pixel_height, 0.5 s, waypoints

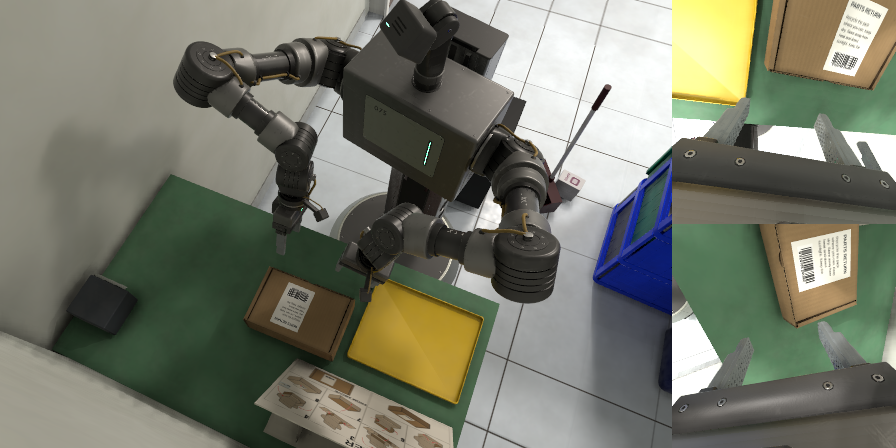R -128 1133 514, -14 93 -34, -35 -37 -86, 80. L 40 1119 411, -21 98 7, -90 -22 37, 80. Base. Camera 1310, -1 90 44, 100 1 0

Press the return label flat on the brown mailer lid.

R288237177499500500500 L362273196501501499500 B500500500
